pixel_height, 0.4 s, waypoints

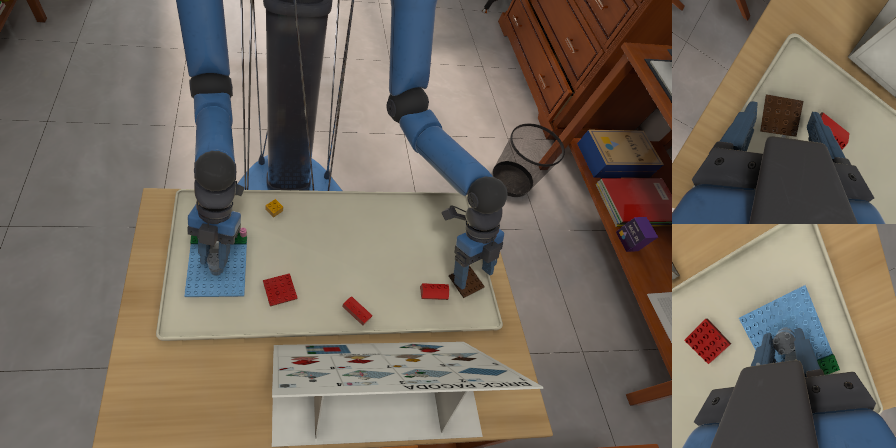R -158 883 444, -6 94 -34, -98 0 19, 30. L 431 896 445, 18 92 -35, -88 0 -47, 73. Base. Camera 949, 10 84 53, 99 -12 0

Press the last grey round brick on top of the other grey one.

R214258064500500500470 L473274053 B500500500
